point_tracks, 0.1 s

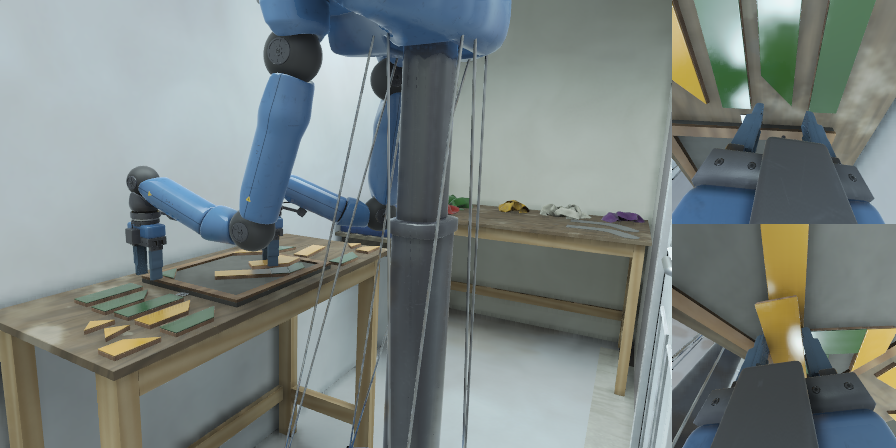R -182 97 1335, -2 98 18, -37 -18 91, 49. L -461 118 1188, -2 98 18, -78 -13 61, 56. Base. Camera 388, 2 -98 -18
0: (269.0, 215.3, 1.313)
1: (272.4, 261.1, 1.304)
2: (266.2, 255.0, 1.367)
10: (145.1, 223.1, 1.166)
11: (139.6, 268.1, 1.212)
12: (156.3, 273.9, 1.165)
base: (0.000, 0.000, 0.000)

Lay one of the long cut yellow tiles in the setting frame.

0: (259.0, 218.7, 1.280)
1: (261.0, 265.3, 1.274)
2: (257.8, 259.7, 1.329)
10: (127.4, 229.1, 1.118)
11: (121.1, 276.1, 1.161)
12: (140.3, 281.9, 1.119)
